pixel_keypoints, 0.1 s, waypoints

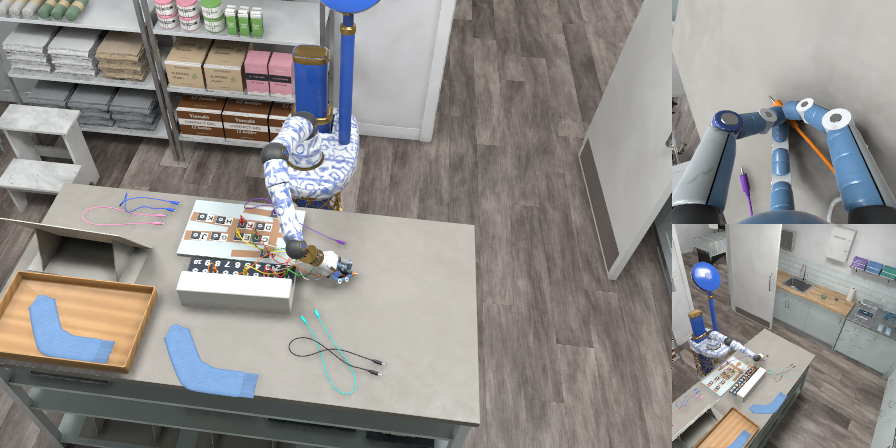R 44 177 2174, 70 38 61, -70 53 48, 1, tips 0 -6 143, 9 1 144, -10 1 144. Base. Camera 1796, 1 -65 -76

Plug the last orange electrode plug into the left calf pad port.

R488553496515566495508573498t500516489i473489480m527490480 B500500500
